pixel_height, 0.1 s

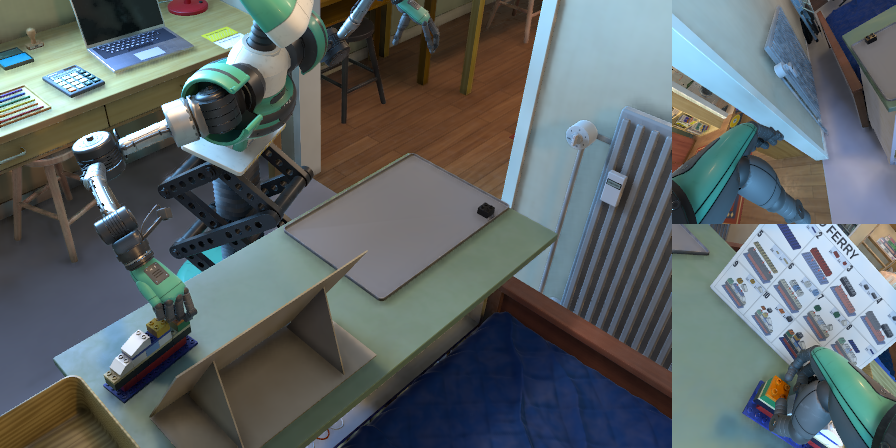R -312 1037 951, 1 100 -2, 81 -2 -58, 14, tips 17 26 106, 17 68 108, 6 43 72, -10 40 63, -22 40 55. L 245 905 1932, 0 100 0, -92 0 38, 96, tips 15 12 123, 21 -106 124, 4 -106 125, -13 -107 122, -28 -104 102. Base. Camera 1115, 1 64 77, 100 -1 0

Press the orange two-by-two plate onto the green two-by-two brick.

R175313082500500500501t500500500i500500500m500500502r500500502l500500502 L413044210 B500500500
